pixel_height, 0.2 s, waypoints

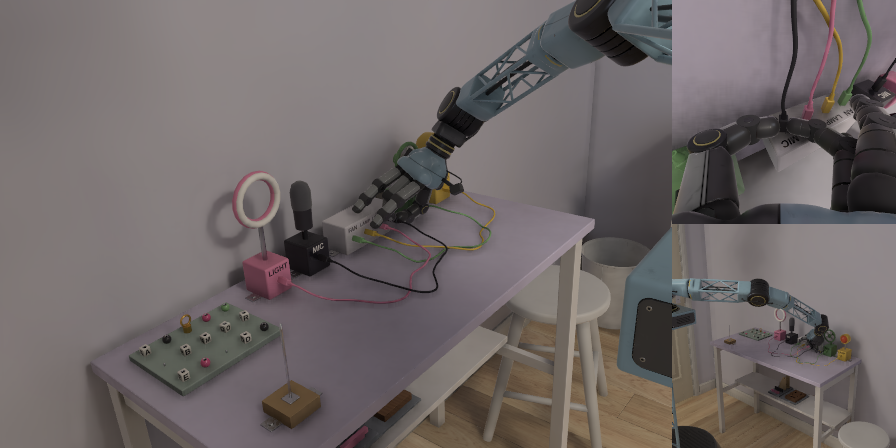R 78 590 1331, -58 81 -11, -58 -50 -64, 8, tips 0 -17 157, 30 94 176, 0 14 161, -30 94 176. Camera 625, -3 40 91, 100 9 0

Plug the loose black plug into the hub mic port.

R393219032501499500501t500499500i500500500m500500500r500499500
